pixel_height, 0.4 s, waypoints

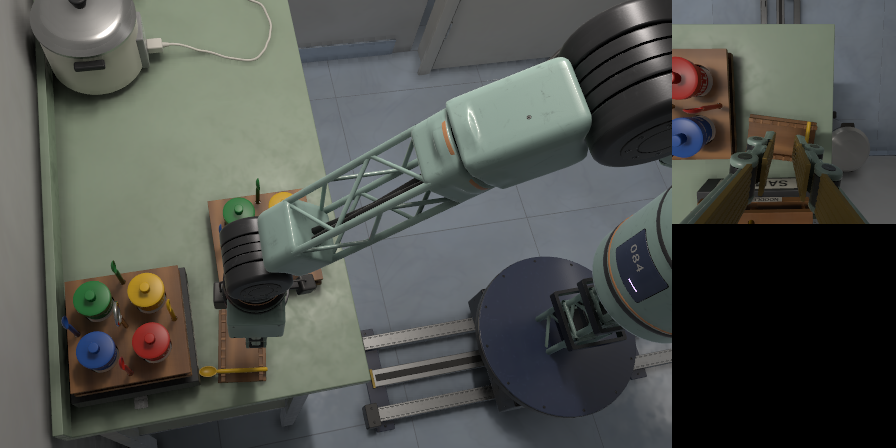R -9 1121 273, 0 100 -2, 6 -2 -100, 25. Camera 1267, 11 92 39, 99 -12 0

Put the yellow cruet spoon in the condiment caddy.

R232364080504498467500
